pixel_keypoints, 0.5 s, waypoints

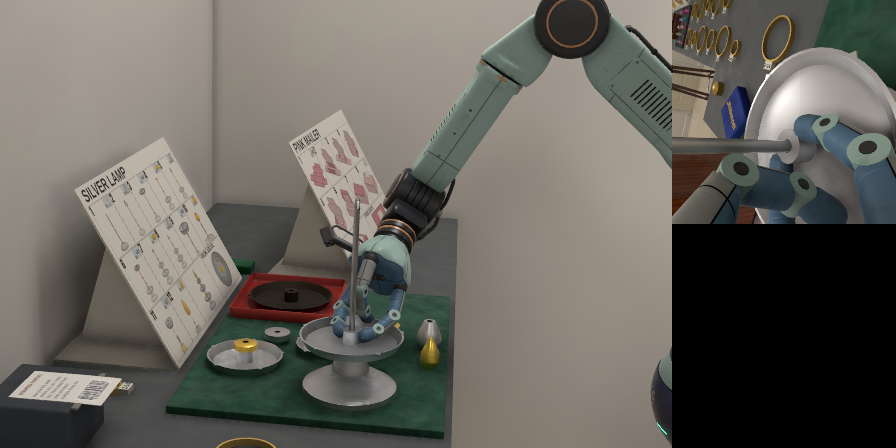R 24 139 1336, -38 71 -59, 23 69 68, 27, tips 0 28 103, 17 7 149, -17 8 150. Base. Camera 601, 4 -96 -27

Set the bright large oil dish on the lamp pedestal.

R547554500511629496521669503t500500499i508506499m494505499 B499500500
